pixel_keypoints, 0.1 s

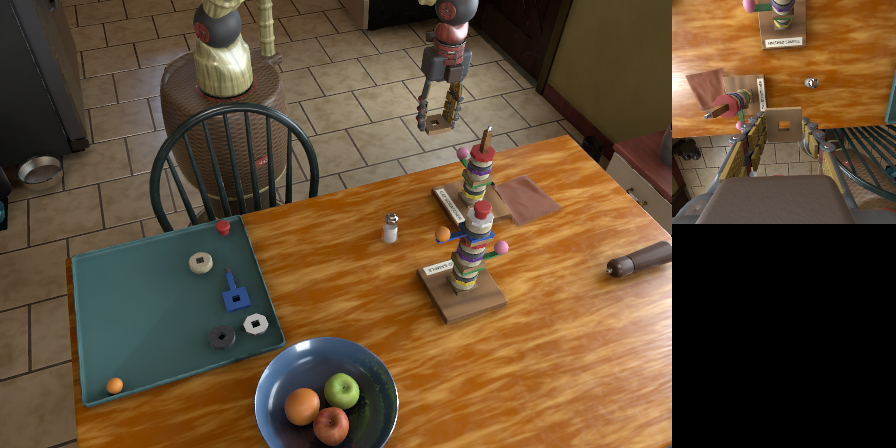R 228 -240 1333, -2 68 73, -94 22 -24, 55. Base. Camera 1130, 1 -68 -73

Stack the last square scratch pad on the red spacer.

R629267501633332500607339501
